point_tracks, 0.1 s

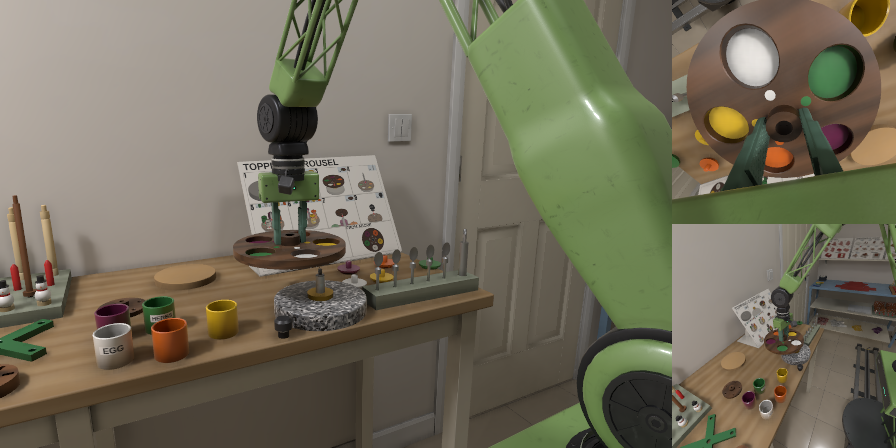R -92 37 901, 0 97 23, -95 7 -30, 39. Base. Camera 376, 0 -97 -23
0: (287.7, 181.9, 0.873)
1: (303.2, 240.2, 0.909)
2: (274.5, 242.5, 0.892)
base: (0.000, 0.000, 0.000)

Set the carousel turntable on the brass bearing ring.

0: (308.8, 181.9, 0.850)
1: (322.1, 242.0, 0.884)
2: (297.6, 243.9, 0.871)
